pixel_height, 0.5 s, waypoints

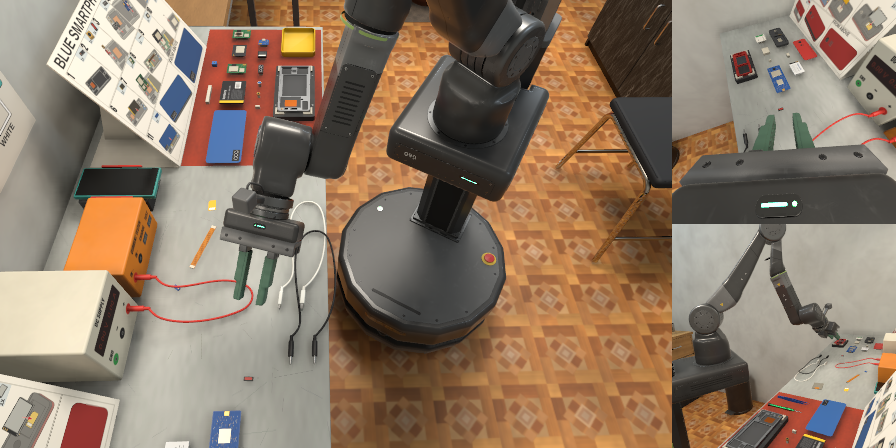R -114 621 282, -20 63 -75, -97 0 26, 24. Base. Camera 751, 2 83 55, 100 -2 0

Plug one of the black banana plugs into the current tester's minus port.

R285302105506471499500 B500500500
